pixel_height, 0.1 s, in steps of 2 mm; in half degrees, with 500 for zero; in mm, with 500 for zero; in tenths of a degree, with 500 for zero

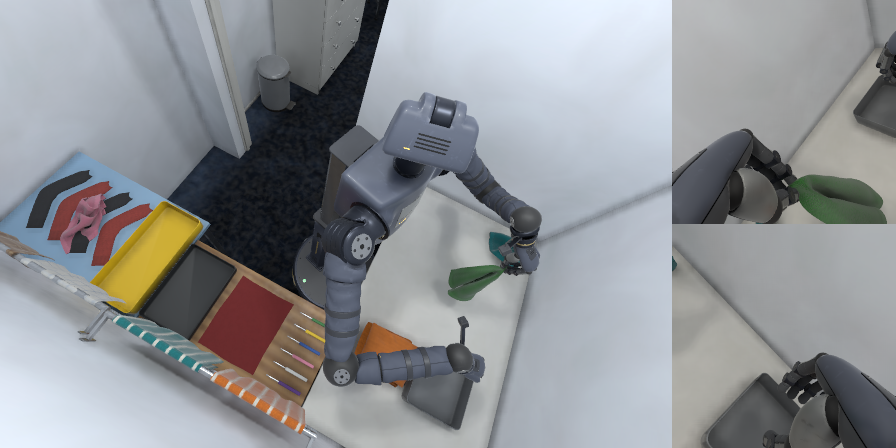R 528 1017 -43, 0 100 0, 97 0 -26, 45, tips 15 17 124, 21 77 126, 4 77 125, -13 78 121, -27 80 109. L 664 883 232, 0 100 0, -67 0 74, 0, tips 16 -37 124, 22 -52 126, 4 -49 126, -13 -47 122, -28 -49 110. Base. Camera 2085, 11 92 38, 99 -12 0

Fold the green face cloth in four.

R459358534500500500499t500501500i500500500m500499500l499500500 L506267601t506454472i497525486m501514491r500500500l500500500
